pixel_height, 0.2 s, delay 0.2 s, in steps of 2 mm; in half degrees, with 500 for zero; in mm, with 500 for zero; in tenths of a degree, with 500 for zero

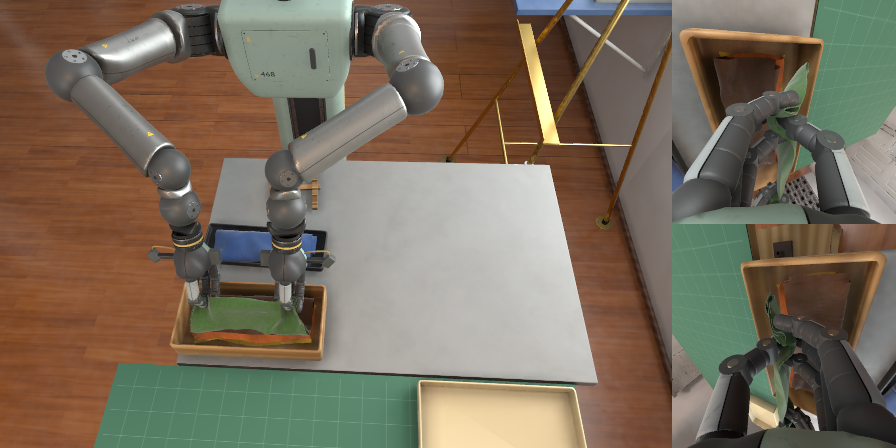R -320 978 440, 2 90 -44, 5 44 90, 0, tips 0 -4 144, 23 -1 143, 0 11 149, -23 -2 143. L -136 976 428, -6 89 -44, -5 -45 -89, 0, tips 0 0 144, 23 5 143, 0 -16 149, -23 6 143. Base. Camera 1870, -3 84 54, 100 4 0

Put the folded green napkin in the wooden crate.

R204301441503500500500t500512493i500500500m500483493r500500500 L288304442501500500500t500487492i500500500m500518494r500501499 B500500500
